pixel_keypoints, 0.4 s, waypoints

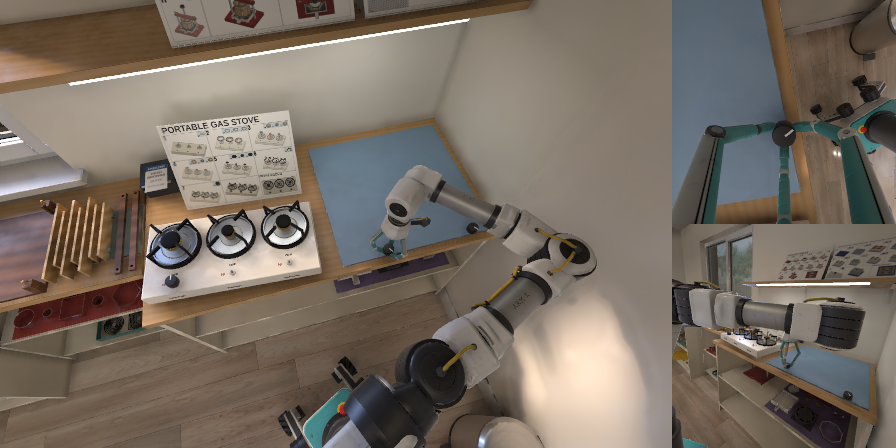R 170 83 1014, 1 49 87, -44 78 -44, 28, tips 0 -20 198, 17 11 199, -18 11 199. Base. Head -39 60. Camera 1767, 0 -49 -87

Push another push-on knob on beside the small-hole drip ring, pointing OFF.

R528510460525529462525544466t500520493i476485490m524485490 B500500500
